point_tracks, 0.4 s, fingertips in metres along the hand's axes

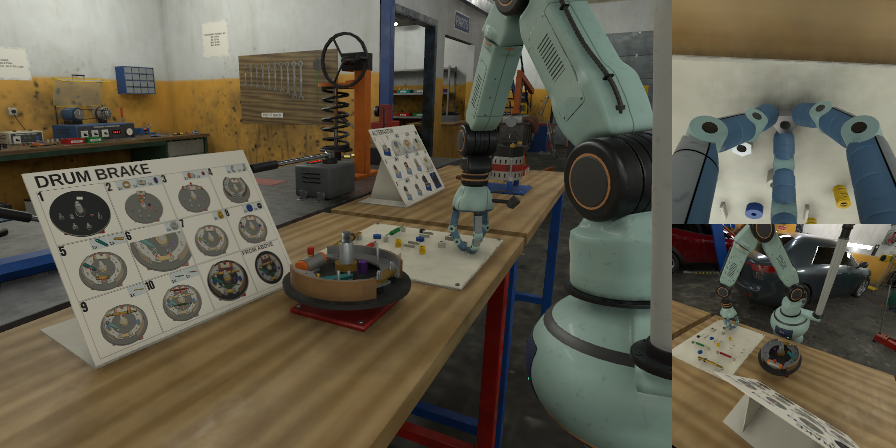R 324 53 1139, 2 97 25, -85 15 -51, 14, tips 0 -14 148, 14 8 147, -13 8 147. Base. Camera 355, -1 -97 -25
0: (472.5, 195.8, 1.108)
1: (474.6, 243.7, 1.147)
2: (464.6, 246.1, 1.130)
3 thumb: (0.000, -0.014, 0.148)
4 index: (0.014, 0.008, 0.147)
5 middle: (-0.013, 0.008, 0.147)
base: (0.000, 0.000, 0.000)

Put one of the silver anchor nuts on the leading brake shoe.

0: (472.7, 193.5, 1.107)
1: (474.0, 241.7, 1.145)
2: (465.5, 243.7, 1.130)
3 thumb: (0.000, 0.007, 0.134)
4 index: (-0.013, -0.007, 0.128)
5 middle: (0.013, -0.008, 0.128)
